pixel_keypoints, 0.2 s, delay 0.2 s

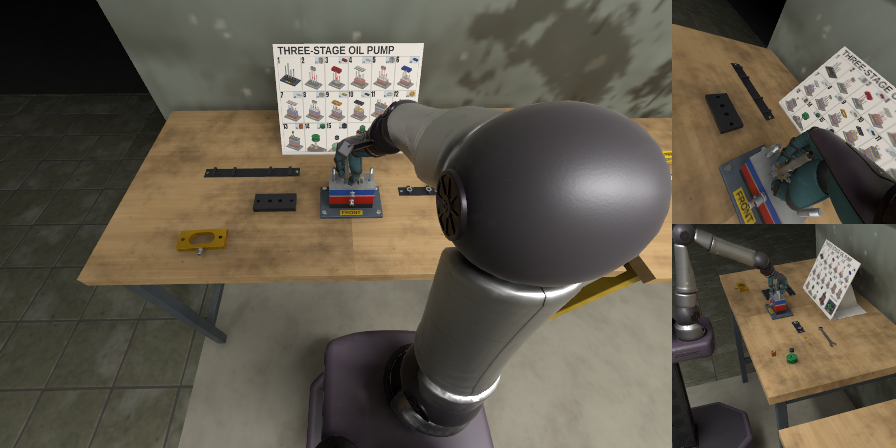R 28 -119 680, -8 61 79, -54 -69 48, 20, tips 15 30 124, 21 65 125, 3 66 125, -12 60 122, -28 62 109. Camera 594, 0 -57 -82

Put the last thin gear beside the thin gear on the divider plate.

R516366500516437497506420503t500498500i500502500m500502500r500502500l500502500
